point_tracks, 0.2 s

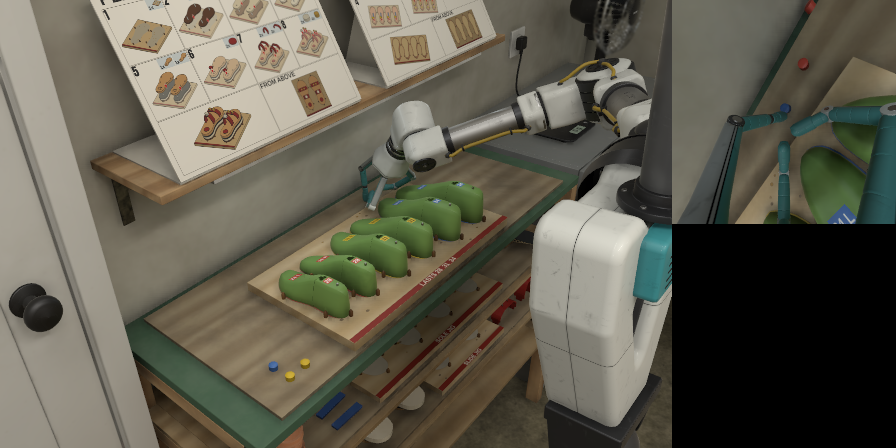R 76 -61 1543, -29 49 83, 68 71 -19, 9, tips 0 -1 200, 14 8 146, -14 8 146. Base. Camera 785, -5 -85 -53
0: (383.7, 169.9, 1.444)
1: (362.2, 193.3, 1.546)
2: (370.5, 201.8, 1.540)
3: (0.000, -0.001, 0.200)
4: (0.014, 0.008, 0.146)
5: (-0.014, 0.008, 0.146)
base: (0.000, 0.000, 0.000)

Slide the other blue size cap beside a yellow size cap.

0: (385.6, 168.6, 1.456)
1: (364.3, 192.1, 1.558)
2: (372.5, 200.5, 1.553)
3: (0.000, 0.001, 0.200)
